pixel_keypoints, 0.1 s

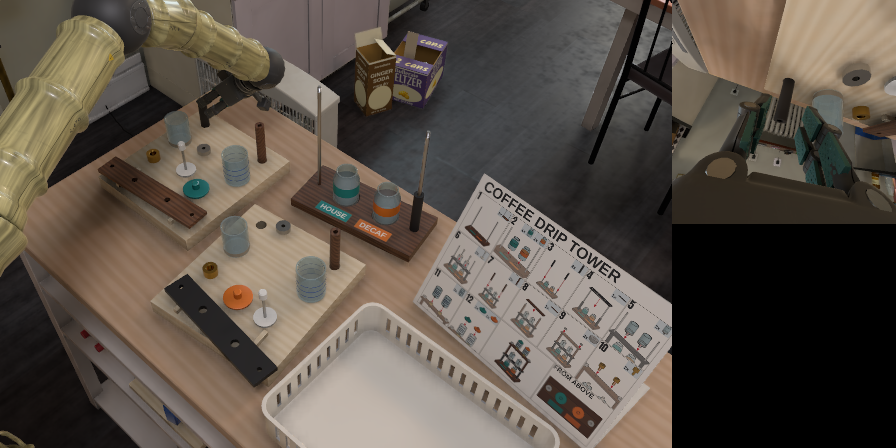R -287 -292 1728, -59 17 79, -57 61 -56, 43. Base. Camera 2089, 2 -67 -75

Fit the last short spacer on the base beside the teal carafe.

R397298515381311514364332515 B500500500
